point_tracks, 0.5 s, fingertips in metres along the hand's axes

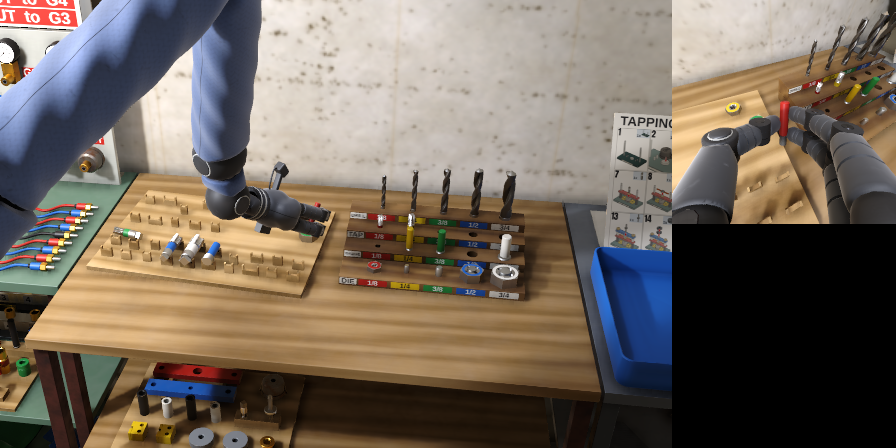R -50 -14 1640, 52 12 85, 78 34 -52, 7, tips 0 -15 176, 15 14 178, -15 14 178. Base. Camera 967, 1 -85 -53
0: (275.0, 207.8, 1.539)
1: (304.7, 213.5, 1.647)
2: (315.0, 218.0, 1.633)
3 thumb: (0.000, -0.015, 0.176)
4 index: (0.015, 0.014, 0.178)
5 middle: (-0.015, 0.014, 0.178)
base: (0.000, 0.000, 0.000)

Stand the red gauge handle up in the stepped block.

0: (307.1, 231.5, 1.559)
1: (346.4, 217.4, 1.649)
2: (353.6, 221.2, 1.637)
3 thumb: (0.000, -0.003, 0.171)
4 index: (0.015, 0.003, 0.174)
5 middle: (-0.015, 0.004, 0.174)
